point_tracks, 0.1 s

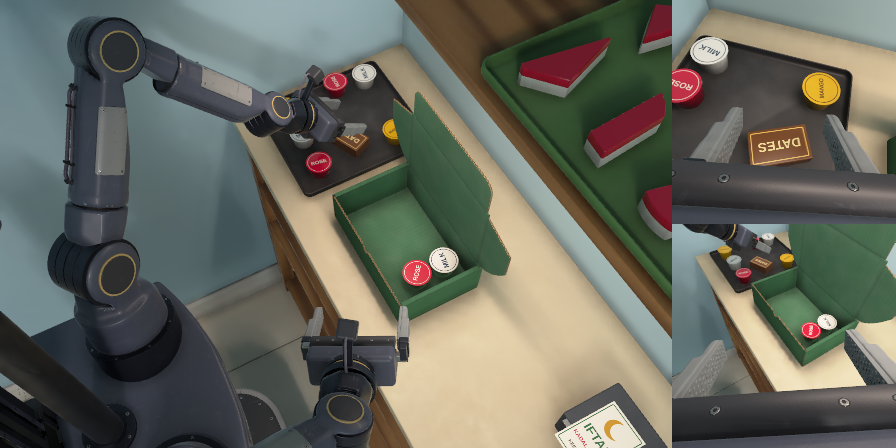R 35 131 984, 14 -47 87, 99 -3 -17, 110. L 22 -220 1421, 65 -10 75, 61 66 -44, 74. Base. Camera 1194, -6 -52 -85
0: (349.6, 372.0, 0.880)
1: (314.4, 316.5, 0.995)
2: (405.6, 315.7, 0.973)
10: (305.6, 114.5, 1.331)
11: (360.4, 129.1, 1.400)
12: (331.8, 102.0, 1.442)
base: (0.000, 0.000, 0.000)

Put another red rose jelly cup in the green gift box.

0: (349.4, 372.1, 0.880)
1: (314.3, 316.5, 0.995)
2: (405.5, 315.7, 0.973)
10: (300.8, 98.6, 1.362)
11: (354.0, 111.5, 1.434)
12: (324.1, 86.8, 1.474)
